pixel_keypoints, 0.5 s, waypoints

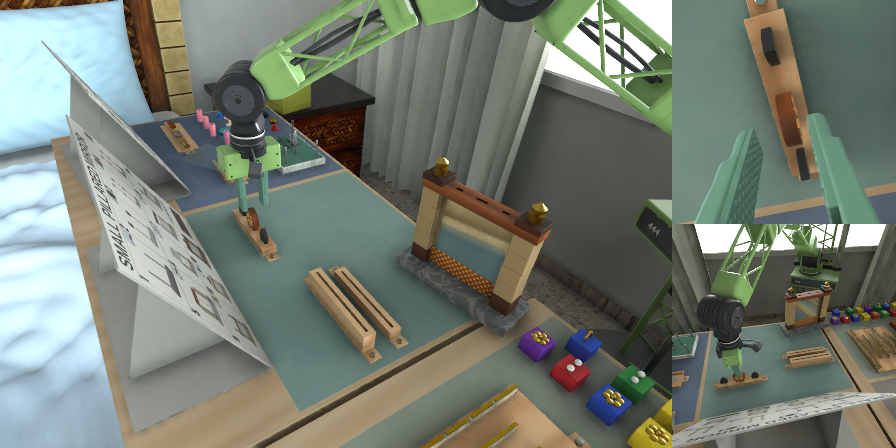R -170 -36 906, -4 81 59, -85 28 -45, 34. Base. Camera 585, 4 -81 -59

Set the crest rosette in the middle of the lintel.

R411399506425471504405480508 B500500500
